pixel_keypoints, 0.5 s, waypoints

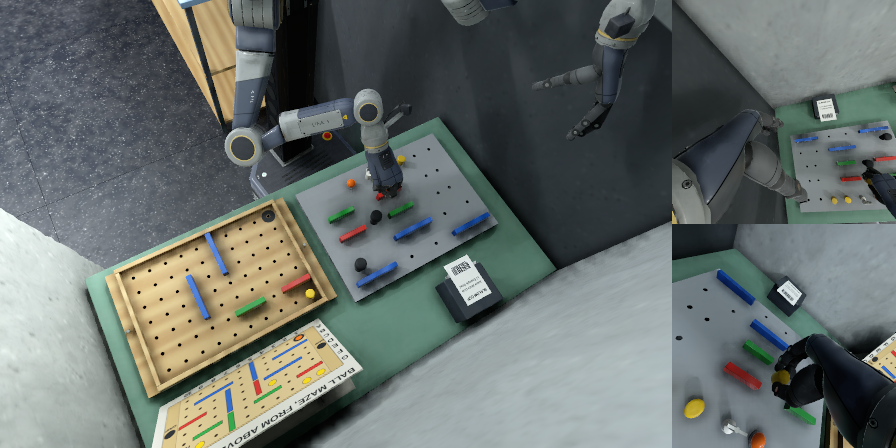R 129 -103 1047, -8 38 92, 53 80 -28, 15, tips 15 30 124, 24 59 125, 6 62 125, -10 42 56, -22 42 51. L 423 -218 746, -49 28 83, -64 -76 -12, 96, tips 15 12 123, 21 -106 124, 4 -106 125, -13 -107 122, -28 -104 102. Base. Camera 1035, 8 -38 -92

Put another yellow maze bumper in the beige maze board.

R532451461524476465525487467t501512497i499495499m501494498r500501499l501499501 L787273500701293500735364500 B500500500
